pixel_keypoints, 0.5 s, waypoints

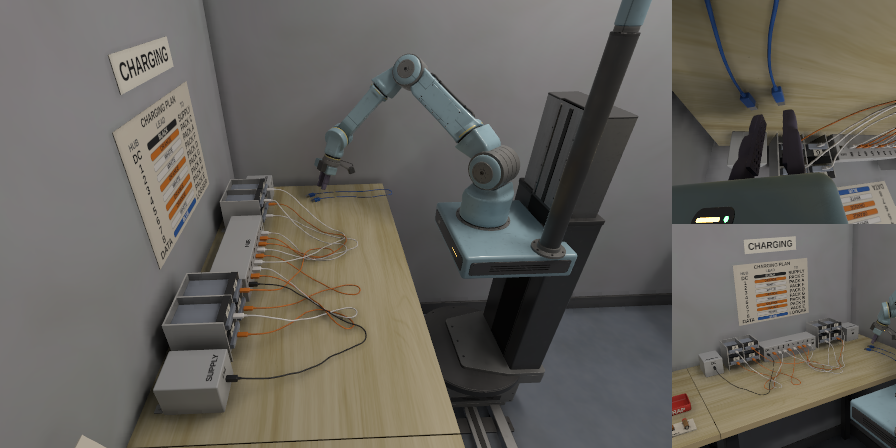R -49 -146 1429, -31 88 35, 51 46 -73, 21. Base. Camera 707, -2 -84 -54

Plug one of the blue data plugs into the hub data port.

R492416513480456512485462512 B500500500
